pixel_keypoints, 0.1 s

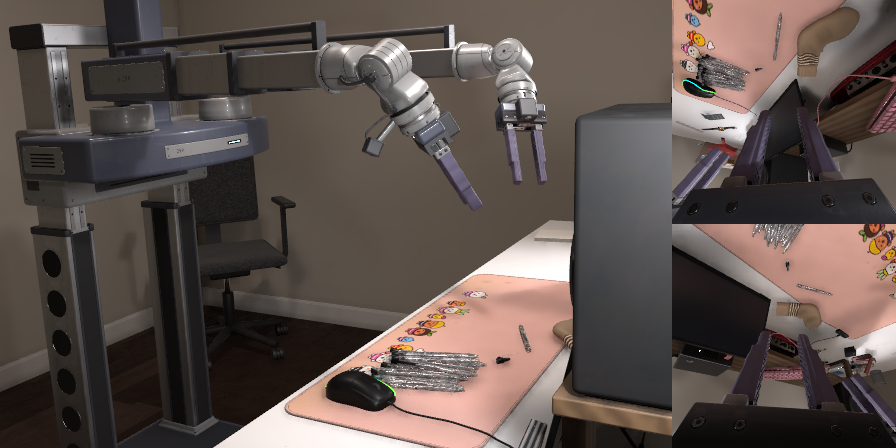R 202 -39 1160, 55 79 26, -10 -25 96, 33. L 336 -82 1332, 5 93 -35, 99 0 14, 33. Camera 479, -5 -98 -20

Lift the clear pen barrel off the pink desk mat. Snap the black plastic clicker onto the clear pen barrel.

R600356502653451506640442506 L682335483704423473673424478
